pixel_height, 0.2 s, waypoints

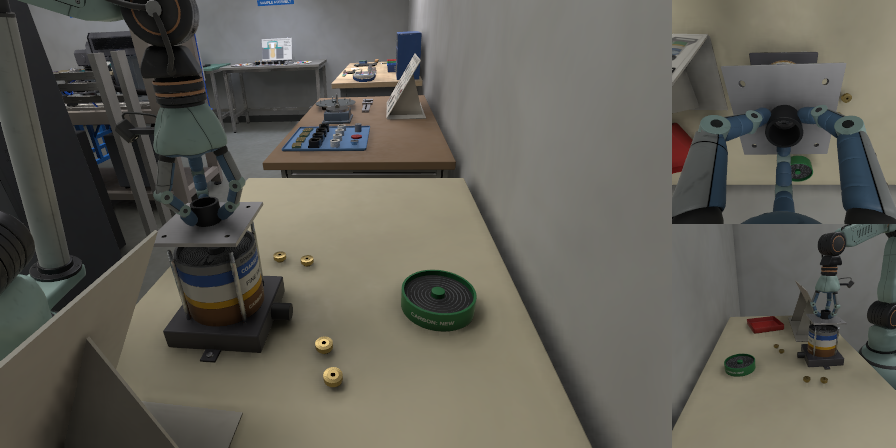R -198 229 490, -1 100 0, 61 1 79, 34, tips 0 -25 145, 22 13 146, -21 12 145. Base. Camera 431, -2 47 88, 100 5 0

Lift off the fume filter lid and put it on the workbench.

R205191218500500500485t500516492i479487488m520490489 B500500500
